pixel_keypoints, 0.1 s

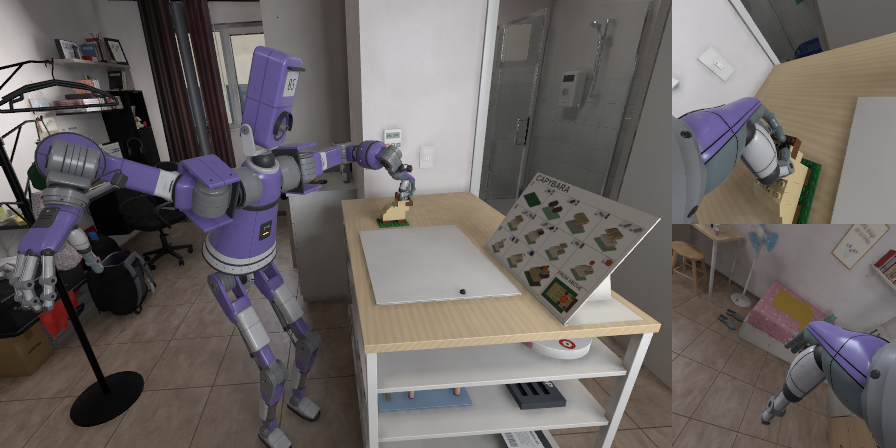R -464 106 581, 6 93 37, -7 38 -92, 96, tips 15 -12 123, 21 106 124, 4 106 125, -13 107 122. L 299 -104 1380, 7 92 38, -65 33 -68, 4, tips 17 -32 107, 20 -57 106, 7 -45 63, -10 -43 56. Base. Camera 553, -6 -92 -38

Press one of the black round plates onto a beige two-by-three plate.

R212494500t500500500 L570420501569463504570461497t500495497i501506498m500500500r500500500 B500500500
